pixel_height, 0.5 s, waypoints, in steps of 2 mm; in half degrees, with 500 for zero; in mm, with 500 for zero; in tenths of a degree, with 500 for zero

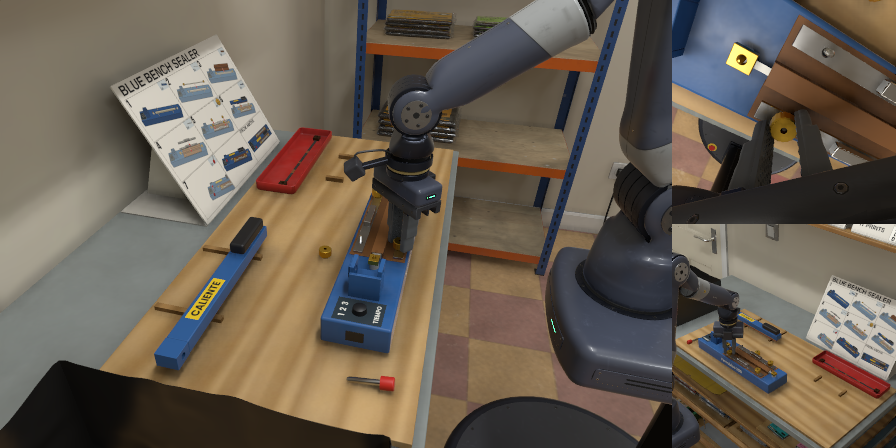R 114 462 674, 1 100 0, -52 0 85, 22. Base. Camera 1408, 1 54 84, 100 -2 0

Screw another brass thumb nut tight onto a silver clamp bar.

R400238474500542500491 B500500500
